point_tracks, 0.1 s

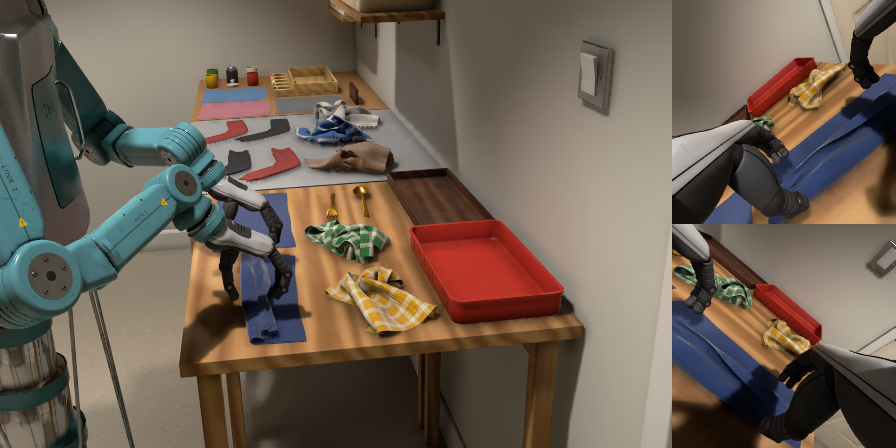R -132 109 1230, 6 90 44, 99 -11 9, 54, tips 15 12 125, 21 81 125, 4 81 125. L -159 41 1403, 7 95 29, -99 10 -10, 55, tips 15 -12 125, 21 -82 125, 4 -82 125. Base. Camera 603, -3 -93 -37
0: (246.4, 223.8, 1.177)
1: (231.9, 292.0, 1.226)
2: (276.9, 286.8, 1.233)
3: (0.015, 0.012, 0.125)
4: (0.021, 0.081, 0.125)
5: (0.004, 0.081, 0.125)
10: (243.4, 182.9, 1.368)
11: (229.9, 247.2, 1.400)
12: (270.0, 243.2, 1.407)
13: (0.015, -0.012, 0.125)
14: (0.021, -0.082, 0.125)
15: (0.004, -0.082, 0.125)
base: (0.000, 0.000, 0.000)

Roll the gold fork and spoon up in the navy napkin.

0: (240.7, 228.7, 1.181)
1: (230.6, 297.0, 1.232)
2: (275.1, 289.5, 1.237)
10: (238.7, 188.0, 1.368)
11: (229.0, 252.9, 1.401)
12: (269.0, 246.6, 1.407)
